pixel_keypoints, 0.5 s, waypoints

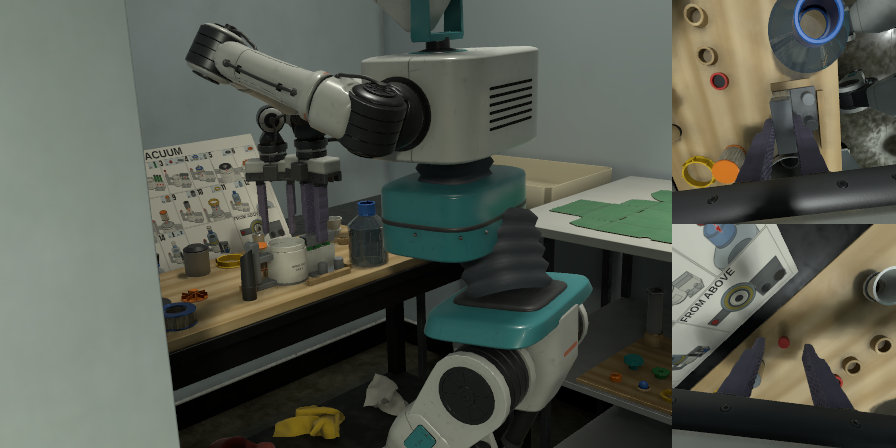R -135 9 1745, 6 96 26, 99 -1 -17, 52. L -41 21 1550, 5 97 25, 65 16 -74, 25. Base. Camera 512, -6 -97 -25

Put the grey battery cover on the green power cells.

R439434501 L476437502483521508477519496 B500500500
